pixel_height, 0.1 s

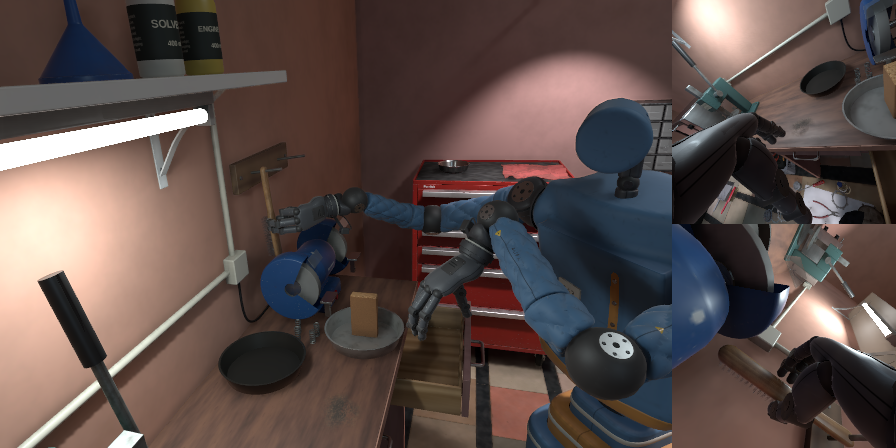R -181 381 1106, -95 9 30, -30 1 -95, 37, tips 17 19 124, 26 72 125, 6 72 124, -13 42 58. L 180 474 742, 0 100 0, 95 0 32, 96, tips 17 13 122, 29 -106 123, 6 -107 125, -18 -107 121. Camera 790, -2 34 94, 100 5 0

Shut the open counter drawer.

R276221409500500500518t500492500i501509500m500509501r500498507 L440317316500500500500
